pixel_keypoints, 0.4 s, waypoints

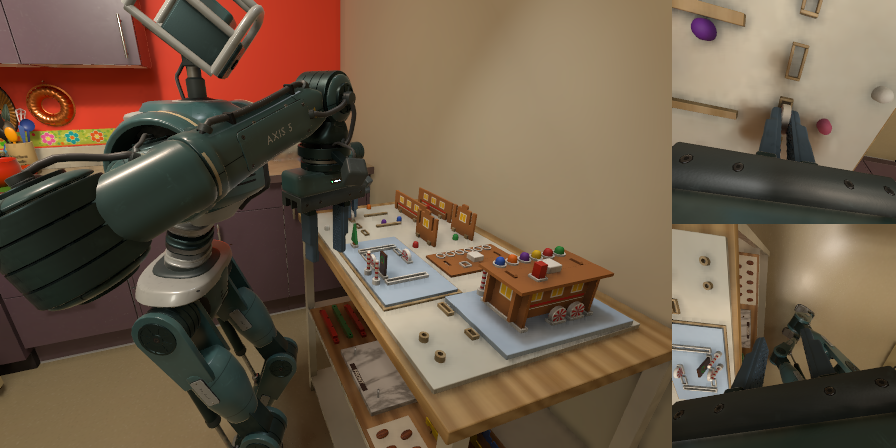R -15 35 502, 0 93 38, -78 24 -58, 40. L 53 -36 1156, 1 92 38, -95 13 -30, 8. Base. Camera 446, 0 -92 -38

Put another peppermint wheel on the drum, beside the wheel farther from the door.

R488415500 L536432371532490377537489375 B500500500
